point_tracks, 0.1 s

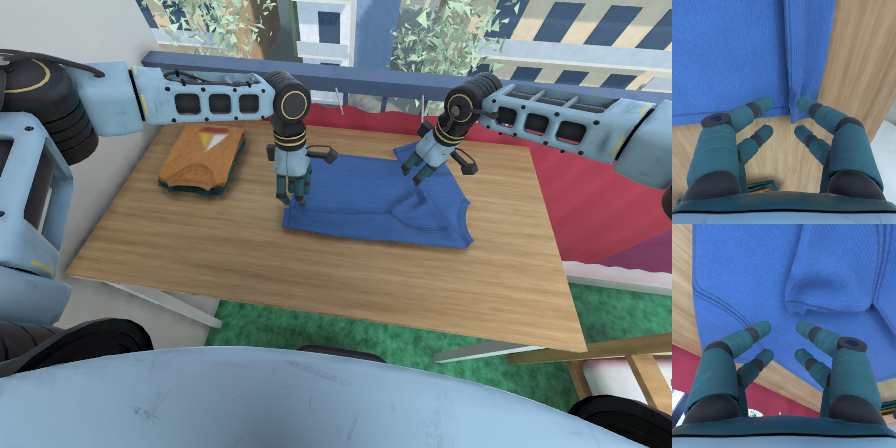R 198 -126 648, -12 36 93, -75 58 -32, 25, tips 18 -21 131, 19 20 131, -19 20 131, -19 -20 131. L -90 -67 616, -2 66 75, -13 75 -65, 24, tips 18 20 131, 19 -20 131, -19 -20 131, -19 20 131. Base. Head 8 60. Camera 561, 0 -50 -87
0: (441.8, 138.6, 0.537)
1: (423.4, 166.1, 0.655)
2: (411.2, 175.7, 0.641)
3: (0.018, -0.021, 0.131)
4: (0.019, 0.020, 0.131)
5: (-0.019, 0.020, 0.131)
6: (-0.019, -0.020, 0.131)
10: (290.5, 148.3, 0.526)
11: (293.5, 200.3, 0.602)
12: (297.9, 187.3, 0.631)
13: (0.018, 0.020, 0.131)
14: (0.019, -0.020, 0.131)
15: (-0.019, -0.020, 0.131)
16: (-0.019, 0.020, 0.131)
base: (0.000, 0.000, 0.000)
head: (0.141, 1.048)

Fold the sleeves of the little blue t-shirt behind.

0: (441.8, 128.2, 0.527)
1: (423.5, 159.2, 0.645)
2: (412.1, 169.3, 0.629)
10: (289.4, 139.9, 0.513)
11: (293.5, 191.9, 0.596)
12: (297.8, 178.0, 0.622)
13: (0.018, 0.021, 0.131)
15: (-0.019, -0.021, 0.131)
16: (-0.019, 0.021, 0.131)
